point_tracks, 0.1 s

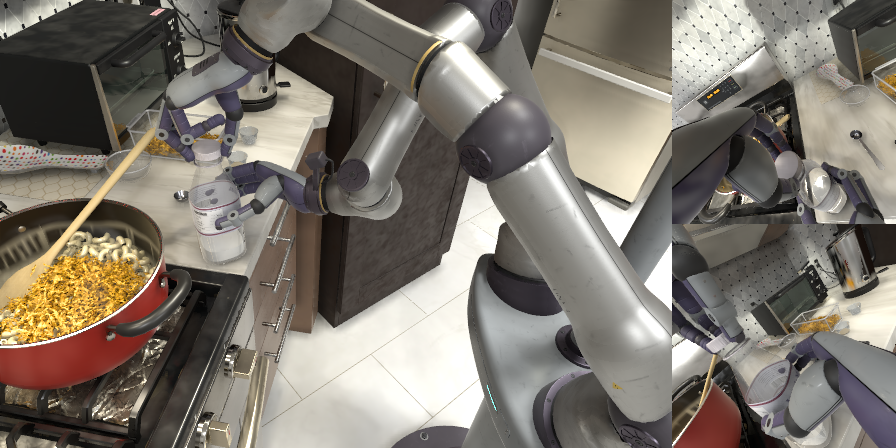R -186 -29 782, -89 46 -8, -38 -61 70, 61, tips 17 9 137, 26 87 138, 5 87 138, -15 87 134. L -186 -110 706, -7 76 65, 99 -4 15, 33, tips 16 -26 136, 25 -76 138, 6 -74 138, -11 -28 71. Camera 579, 6 -77 -64
0: (285.3, 170.7, 0.792)
1: (223.3, 220.0, 0.754)
2: (212.6, 190.2, 0.810)
3: (0.017, 0.009, 0.137)
4: (0.026, 0.087, 0.138)
5: (0.005, 0.087, 0.138)
6: (-0.015, 0.087, 0.134)
10: (195.3, 65.7, 0.628)
11: (224.1, 146.2, 0.710)
12: (185.9, 146.9, 0.702)
13: (0.016, -0.026, 0.136)
14: (0.025, -0.076, 0.138)
15: (0.006, -0.074, 0.138)
16: (-0.011, -0.028, 0.071)

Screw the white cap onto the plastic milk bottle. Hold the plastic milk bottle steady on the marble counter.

0: (285.4, 170.6, 0.792)
1: (222.4, 217.1, 0.759)
2: (213.6, 192.6, 0.805)
3: (0.016, 0.021, 0.137)
4: (0.027, 0.082, 0.138)
5: (0.004, 0.081, 0.137)
6: (-0.016, 0.085, 0.134)
10: (195.1, 66.3, 0.629)
11: (218.7, 146.7, 0.710)
12: (191.3, 147.3, 0.704)
13: (0.018, -0.048, 0.130)
14: (0.024, -0.064, 0.135)
15: (0.005, -0.065, 0.134)
